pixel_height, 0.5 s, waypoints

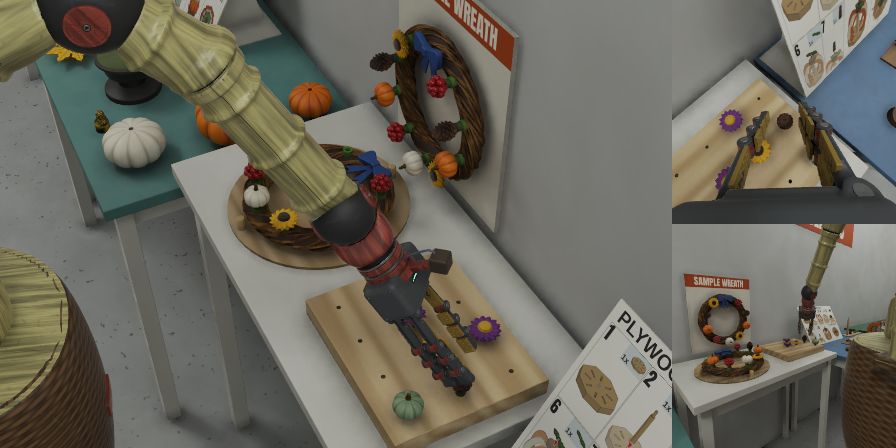R 132 1073 857, 55 81 -19, -32 -1 -95, 48. Base. Camera 1151, -2 69 72, 100 3 0

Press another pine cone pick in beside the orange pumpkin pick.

R455375036 B500500500
